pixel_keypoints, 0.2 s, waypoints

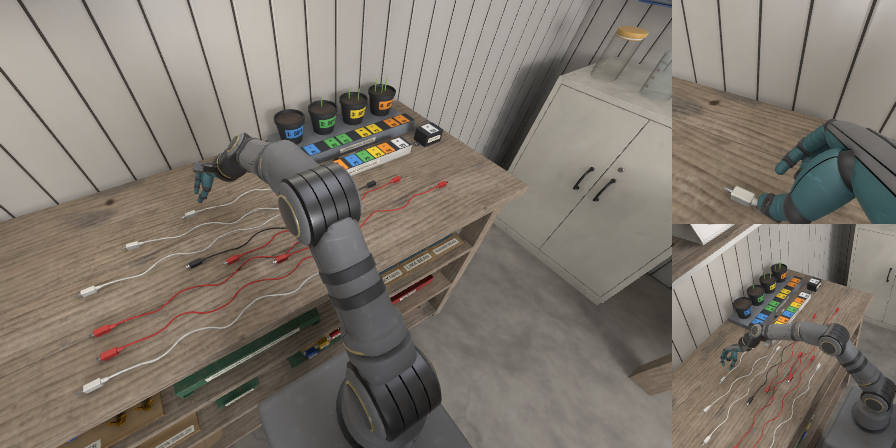R -342 -74 743, -52 76 40, -50 -65 58, 14, tips 13 21 104, 13 57 105, 5 37 63. Base. Head -30 49. Camera 571, 0 -66 -75

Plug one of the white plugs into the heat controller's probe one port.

R383400522367464522363454515t500500500i500500500m500500500 B500500500
